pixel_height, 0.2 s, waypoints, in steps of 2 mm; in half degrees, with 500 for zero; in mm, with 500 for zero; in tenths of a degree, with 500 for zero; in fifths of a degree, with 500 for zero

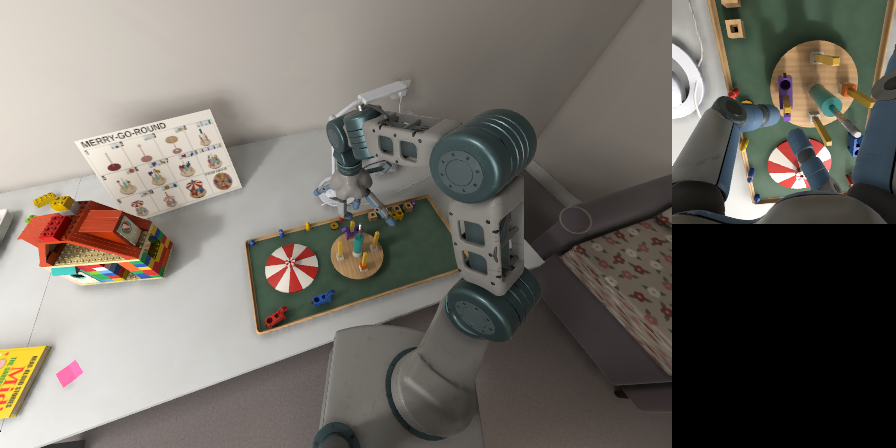R 48 596 468, 9 100 -3, -51 2 -86, 18, tips 0 -19 158, 124 0 139, 0 18 157, -124 0 138. Base. Head 8 55. Camera 1524, 0 82 57, 100 0 0

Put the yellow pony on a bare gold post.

R355206466505542497501t500500500i500500500m500500500r500500500
